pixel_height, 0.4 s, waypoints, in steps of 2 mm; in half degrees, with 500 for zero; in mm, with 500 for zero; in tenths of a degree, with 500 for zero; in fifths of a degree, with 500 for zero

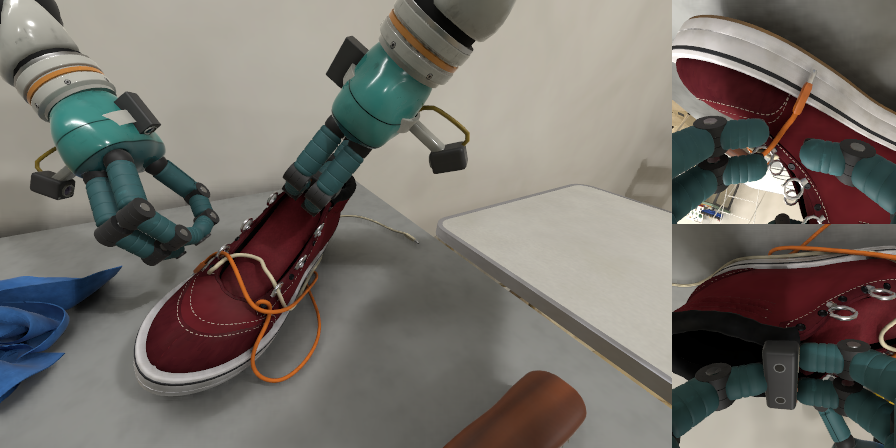R -23 123 285, -51 80 31, -39 10 -91, 13, tips 0 -16 129, 12 15 130, -12 13 131. L -129 157 233, 56 80 -22, 2 25 97, 17, tips 0 18 129, 12 -17 130, -12 -17 130. Base. Head -12 30. Camera 1060, 0 50 86, 100 0 0

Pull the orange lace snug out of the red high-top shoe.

R312190468501500499487t500518489i500484491m500484490 L214263442500500500501t500500500i500500500m500500500 B500500500
